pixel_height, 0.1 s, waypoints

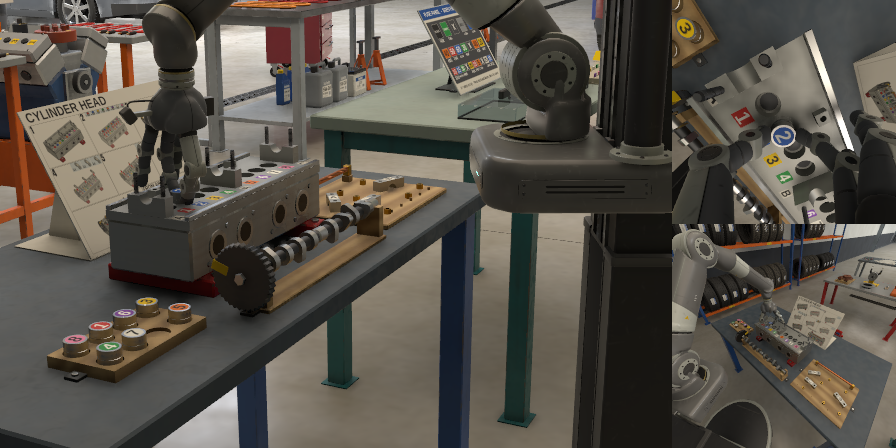R -272 453 1746, -3 100 4, -54 -5 84, 29, tips 0 -28 175, 30 95 177, 0 24 177, -30 95 176. Base. Camera 614, 0 29 96, 100 1 0

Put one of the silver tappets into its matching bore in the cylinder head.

R179186161500499500506t500496500i500501500m500504500r500501499 B500500500
